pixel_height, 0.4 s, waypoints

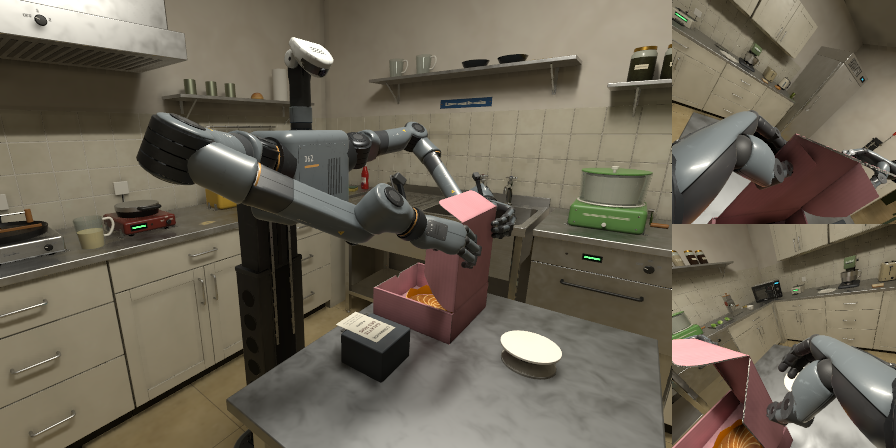R 246 249 713, 35 64 68, 89 0 -45, 47, tips 17 15 124, 26 79 124, 6 79 125, -15 79 121. L 417 252 911, -65 26 -71, -74 -1 67, 1, tips 16 -39 122, 24 -56 124, 6 -57 123, -14 -57 121. Base. Camera 512, 0 26 97, 100 1 0

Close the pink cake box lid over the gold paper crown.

R450246262499500500500t500500500i500500500m500500500r500499500 L490224259500500500499t501488495i500507498m500505498r500501499 B500500500
